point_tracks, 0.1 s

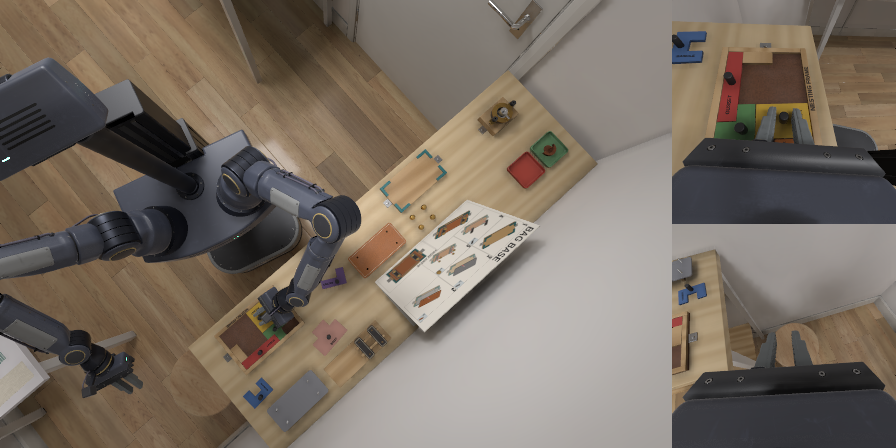R -593 477 1097, 35 72 61, -88 47 -5, 21. L -244 302 1202, -63 49 60, -57 -82 8, 21. Base. Camera 1256, 1 -10 -100
0: (103.3, 365.9, 1.024)
1: (139.3, 382.2, 1.098)
2: (126.4, 389.1, 1.096)
10: (279.3, 303.5, 1.129)
11: (255.7, 311.5, 1.203)
12: (262.8, 322.3, 1.200)
base: (0.000, 0.000, 0.000)

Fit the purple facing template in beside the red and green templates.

10: (279.6, 303.3, 1.125)
11: (255.4, 310.6, 1.200)
12: (263.5, 323.0, 1.196)
